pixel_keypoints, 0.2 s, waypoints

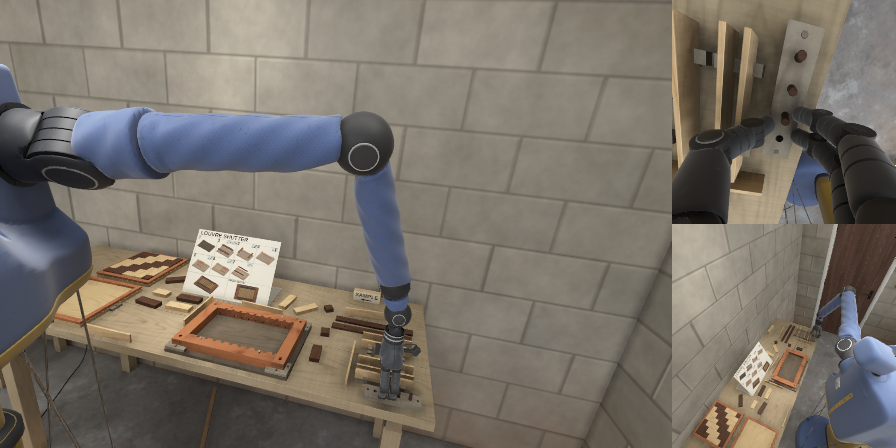R 152 505 955, -9 95 28, -5 28 -96, 19, tips 0 -22 177, 15 20 178, -15 20 178. Base. Camera 790, 9 -95 -29

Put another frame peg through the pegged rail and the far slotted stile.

R553694500547737494548747507t500503499i500492500m500492500 B500500500
